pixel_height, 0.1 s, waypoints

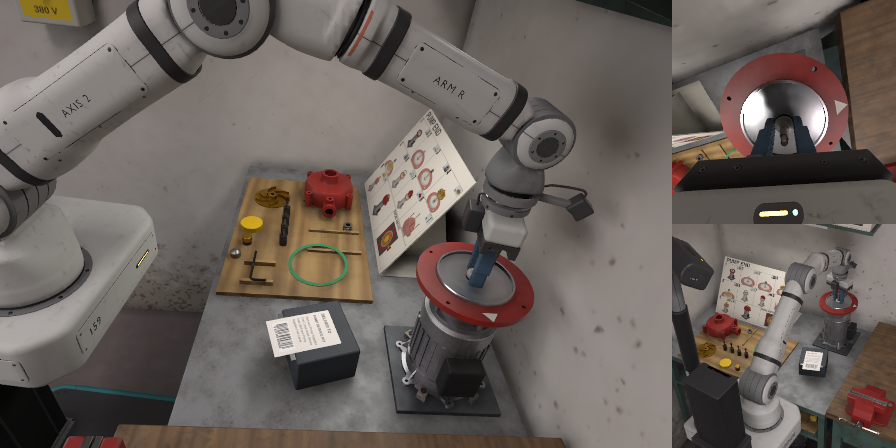R 256 393 460, 0 100 0, -21 0 -98, 25. Base. Camera 637, 6 58 81, 99 -11 0

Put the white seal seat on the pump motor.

R475270245499499499510 B499500500
